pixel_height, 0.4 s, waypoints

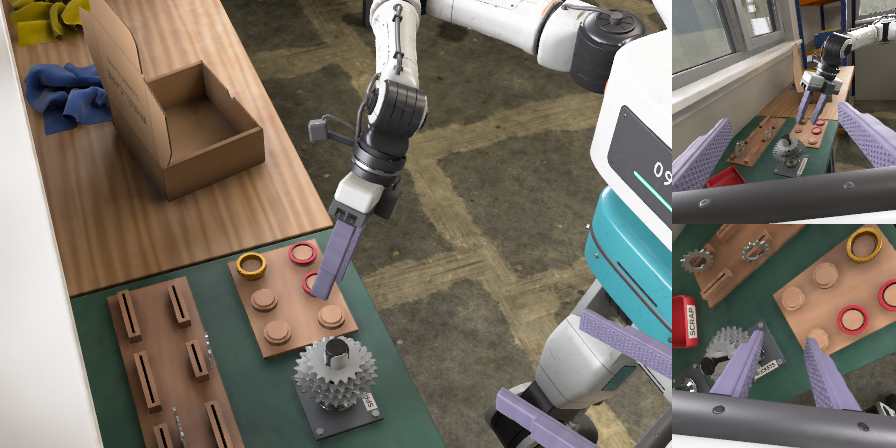R -9 986 824, -33 88 -33, 31 43 85, 51. L 213 770 539, -71 14 69, 70 4 71, 128. Camera 1099, 0 73 69, 100 0 0

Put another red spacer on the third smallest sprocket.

R326267100522451527500
